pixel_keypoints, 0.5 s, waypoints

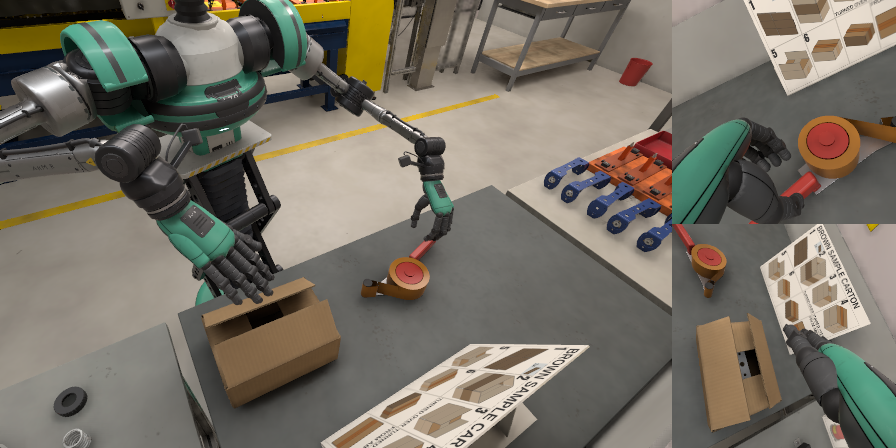R -206 69 584, -26 64 72, 91 41 -3, 29, tips 55 104 74, 27 143 97, 4 153 102, -18 145 98, -39 122 86. L 233 17 957, -29 77 57, -54 -62 56, 40, tips 15 -19 125, 21 -74 125, 5 -75 125, -12 -75 121, -27 -77 109. Base. Camera 796, 7 -71 -70

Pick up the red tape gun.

R377490500363553500388569500t500500500m500500500r500500500l500499501 L597485555573526548585543554t500500500i501500500m500500500r500499500l500500500 B500500500
